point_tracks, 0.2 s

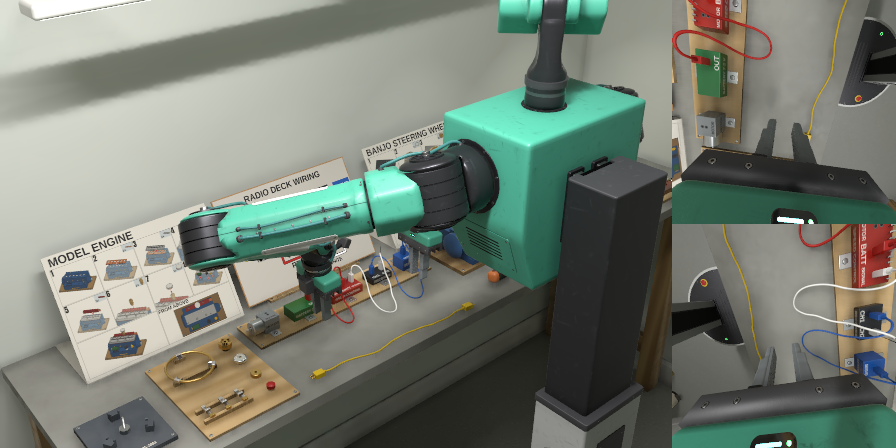R 204 116 2061, 0 90 44, -59 -35 72, 24. L -32 200 1914, 7 83 55, 60 40 -69, 24. Base. Camera 1202, -3 -88 -48
0: (419.5, 226.5, 2.008)
1: (423.4, 273.5, 2.045)
2: (411.6, 266.6, 2.077)
10: (316.8, 268.1, 1.848)
11: (326.8, 314.6, 1.899)
12: (315.6, 305.5, 1.929)
base: (0.000, 0.000, 0.000)

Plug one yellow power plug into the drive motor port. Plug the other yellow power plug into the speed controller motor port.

0: (423.9, 228.2, 2.000)
1: (434.2, 272.3, 2.046)
2: (422.5, 265.3, 2.078)
10: (321.8, 270.1, 1.839)
11: (325.1, 319.9, 1.880)
12: (314.0, 310.5, 1.911)
